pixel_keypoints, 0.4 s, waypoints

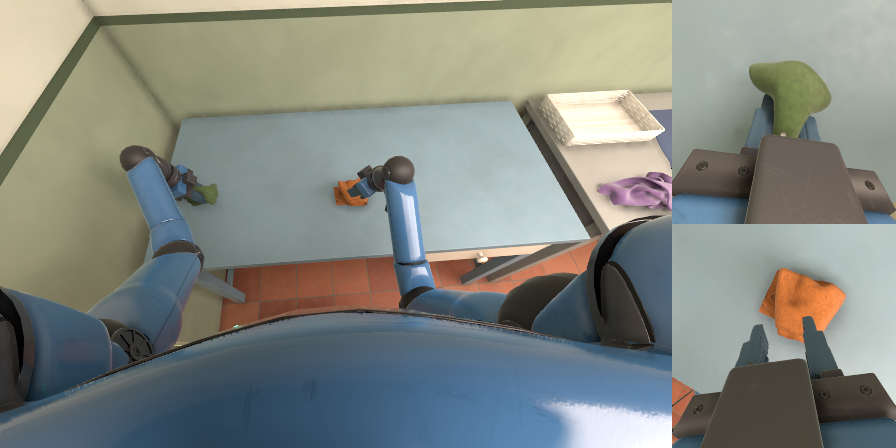R 69 -115 802, -36 4 93, 73 -61 30, 40. L -449 -96 848, 28 31 91, 16 92 -36, 23. Base. Camera 1580, 0 -44 -90

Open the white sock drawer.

R539434499514453499527437499 L319412391355443416355429407 B500500500
